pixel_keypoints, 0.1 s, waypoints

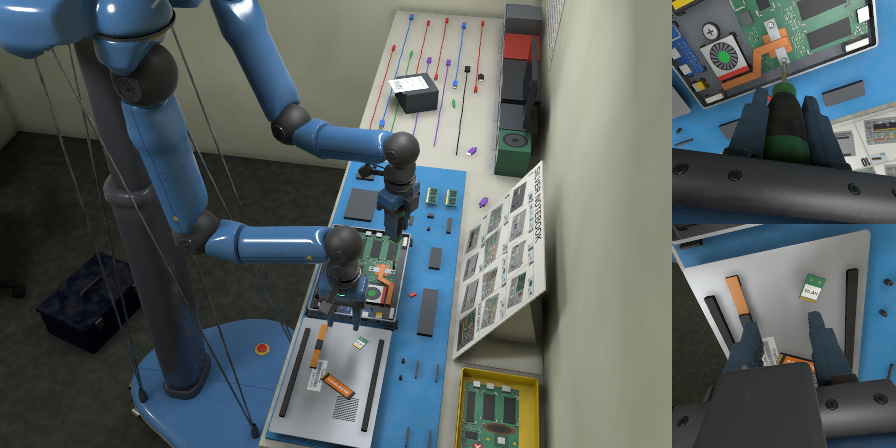R 17 206 1485, 1 74 67, 98 13 -16, 44. L 140 9 1608, 1 74 67, 68 -50 53, 30. Base. Camera 1259, -1 -74 -67

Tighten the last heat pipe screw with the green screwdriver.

R507585500492639500522645500 L562444501559495501560512499 B500500500
